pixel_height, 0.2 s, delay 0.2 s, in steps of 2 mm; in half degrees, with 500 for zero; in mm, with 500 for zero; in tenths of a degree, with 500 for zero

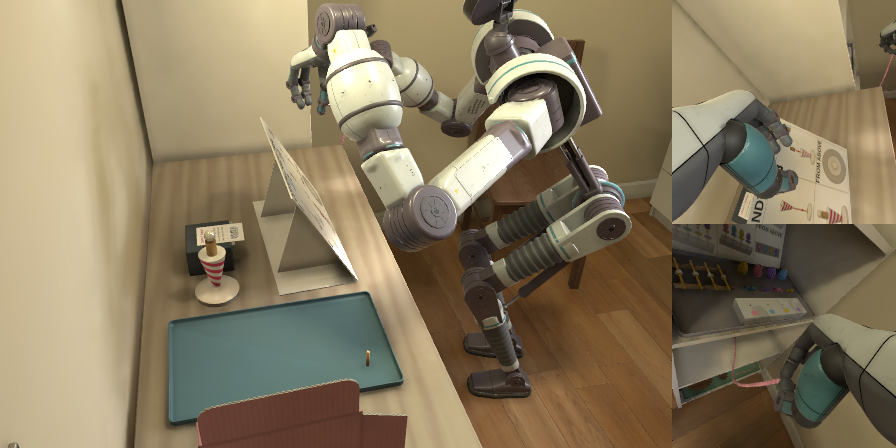R 45 940 2035, 3 100 -1, -77 3 64, 0, tips 24 47 134, 28 66 136, 9 55 81. L -59 624 1413, 0 100 0, 71 0 -71, 37, tips 21 -30 153, 34 -87 155, 9 -86 155. Base. Camera 1759, 0 57 82, 100 0 0

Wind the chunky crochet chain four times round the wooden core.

R352108422498502498500t501505497i501495498m500499501 L312102567500500500499t500500500i500500500 B500500500
